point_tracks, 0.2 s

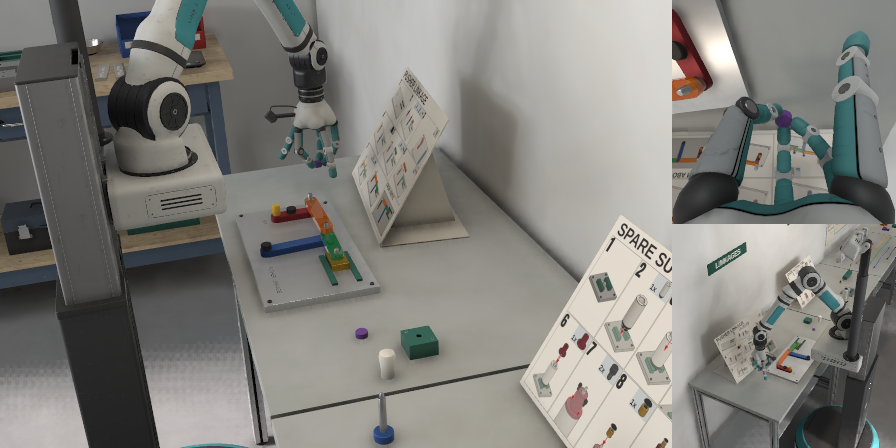R -44 -149 2003, 7 91 42, 75 -32 58, 17, tips 0 -17 146, 95 -31 143, 10 13 146, -10 13 146, -91 -30 144. Base. Camera 803, -7 -90 -42
0: (312.0, 110.6, 1.953)
1: (310.2, 161.9, 1.992)
2: (322.2, 157.5, 2.013)
3: (0.000, -0.017, 0.146)
4: (0.095, -0.031, 0.143)
5: (0.010, 0.013, 0.146)
6: (-0.010, 0.013, 0.146)
7: (-0.091, -0.030, 0.144)
base: (0.000, 0.000, 0.000)

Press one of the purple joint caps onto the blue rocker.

0: (312.8, 117.9, 1.902)
1: (312.9, 169.3, 1.946)
2: (321.2, 166.8, 1.957)
3: (0.000, -0.007, 0.140)
4: (0.100, -0.033, 0.140)
5: (0.005, 0.007, 0.142)
6: (-0.005, 0.006, 0.142)
7: (-0.090, -0.029, 0.145)
